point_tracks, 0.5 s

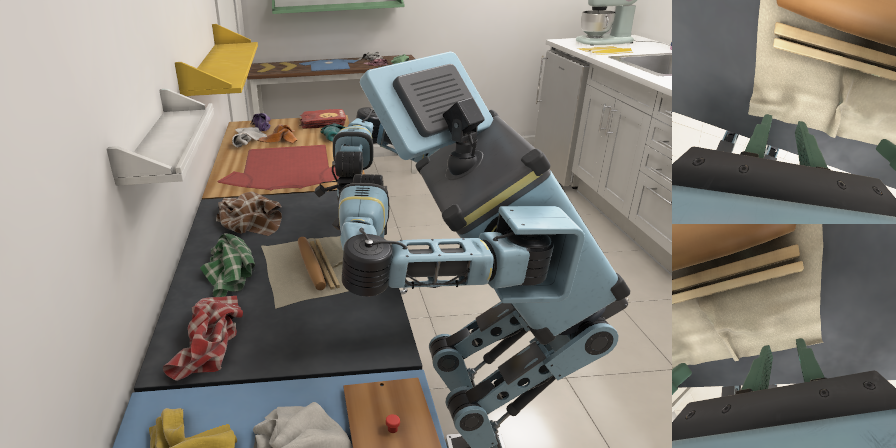R 44 21 1579, 4 88 47, -25 -44 86, 34. L 86 96 1434, 4 88 47, -25 -44 86, 34. Base. Camera 1600, -4 -88 -46
0: (349.1, 192.6, 1.523)
1: (352.7, 234.6, 1.556)
2: (347.6, 226.1, 1.603)
10: (367.5, 219.2, 1.377)
11: (364.8, 254.6, 1.457)
12: (371.1, 264.9, 1.410)
base: (0.000, 0.000, 0.000)

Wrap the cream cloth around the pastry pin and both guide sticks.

0: (351.4, 200.8, 1.538)
1: (355.3, 242.3, 1.570)
2: (350.1, 233.6, 1.617)
10: (368.5, 228.2, 1.391)
11: (366.2, 262.8, 1.470)
12: (372.5, 273.2, 1.424)
